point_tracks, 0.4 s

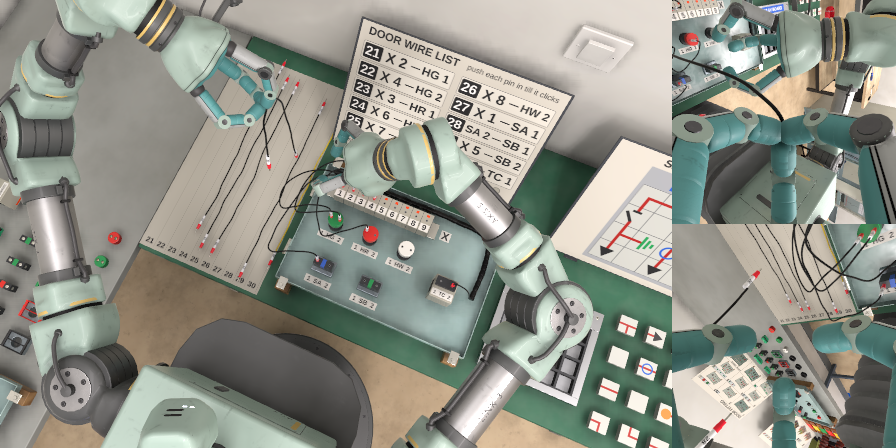R -1 -87 913, -51 2 86, 5 100 1, 44, tips 0 -29 135, 26 15 135, -26 15 135. L -91 -156 738, 72 48 50, 68 -32 -66, 0, tips 0 5 133, 6 -6 134, -9 -6 131. Base. Camera 1196, 0 -27 -96
0: (375.8, 161.9, 0.810)
1: (333.2, 150.8, 0.913)
2: (335.0, 189.5, 0.913)
3: (0.000, -0.029, 0.135)
4: (0.026, 0.015, 0.135)
5: (-0.026, 0.015, 0.135)
10: (190.8, 47.9, 0.678)
11: (271.6, 102.2, 0.732)
12: (262.6, 109.2, 0.745)
13: (0.000, 0.005, 0.133)
14: (0.006, -0.006, 0.134)
15: (-0.009, -0.006, 0.131)
base: (0.000, 0.000, 0.000)

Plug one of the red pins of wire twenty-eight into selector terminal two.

0: (368.4, 160.8, 0.815)
1: (326.7, 151.3, 0.918)
2: (327.8, 185.1, 0.918)
3: (0.000, -0.027, 0.132)
4: (0.019, 0.011, 0.129)
5: (-0.019, 0.011, 0.129)
10: (199.8, 51.3, 0.645)
11: (287.8, 104.6, 0.689)
12: (278.9, 113.1, 0.703)
13: (0.000, 0.000, 0.130)
14: (0.000, 0.000, 0.129)
15: (-0.007, -0.005, 0.130)
